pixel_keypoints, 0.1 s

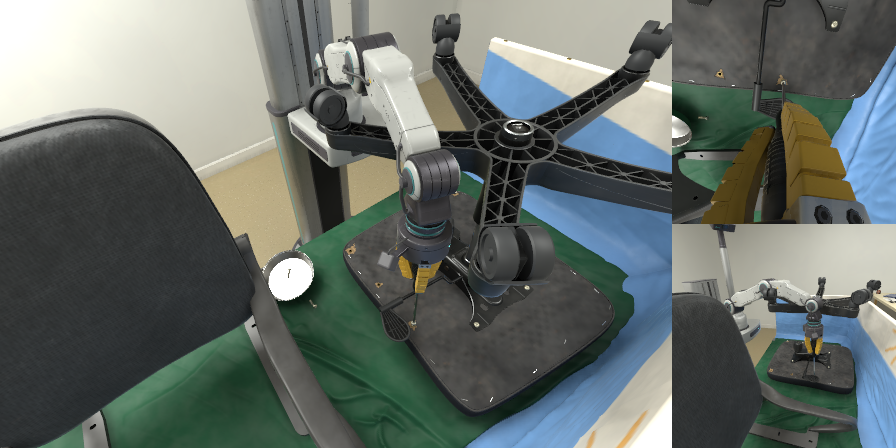R 160 107 636, 10 72 69, 81 35 -48, 16. Camera 1549, -9 -67 -74

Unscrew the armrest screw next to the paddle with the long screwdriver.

R585519504574582493587583513
